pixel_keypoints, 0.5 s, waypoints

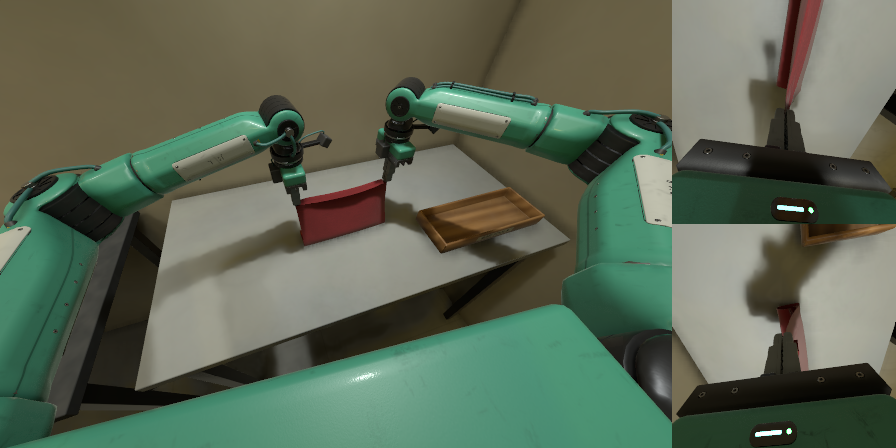R 148 -138 647, -1 63 77, 35 73 -59, 1. L -105 -65 587, -1 63 78, 34 74 -58, 2. Base. Head -13 50. Camera 584, 0 -64 -77

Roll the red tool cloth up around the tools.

R545371611535416604537420615 L448401624454450625453444613 B500500500
